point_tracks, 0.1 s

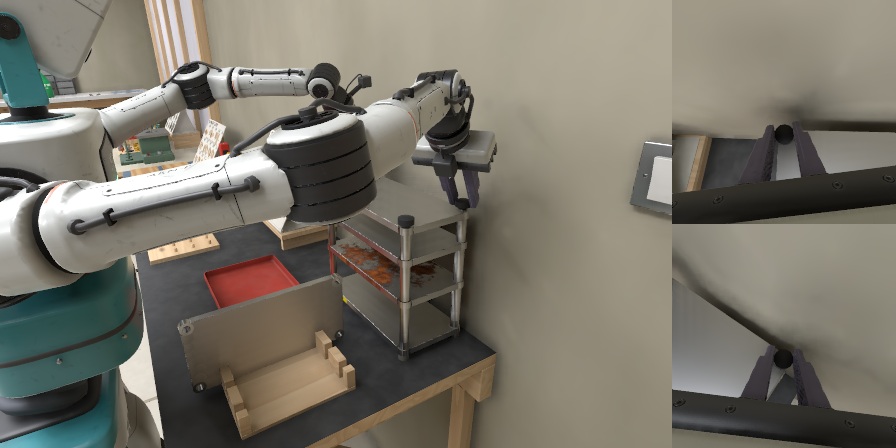R 243 -49 767, 38 52 76, 82 18 -54, 29. L 102 -144 1014, 49 60 63, 61 27 -74, 27. Base. Camera 582, -5 -92 -38
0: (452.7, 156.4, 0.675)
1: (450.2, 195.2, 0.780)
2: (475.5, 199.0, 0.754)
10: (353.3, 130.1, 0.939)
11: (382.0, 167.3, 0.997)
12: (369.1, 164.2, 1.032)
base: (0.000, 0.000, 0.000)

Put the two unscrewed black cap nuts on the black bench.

0: (465.6, 157.0, 0.666)
1: (457.9, 196.7, 0.770)
2: (468.9, 197.4, 0.763)
10: (359.1, 130.5, 0.927)
11: (378.8, 165.9, 1.009)
12: (371.8, 165.0, 1.020)
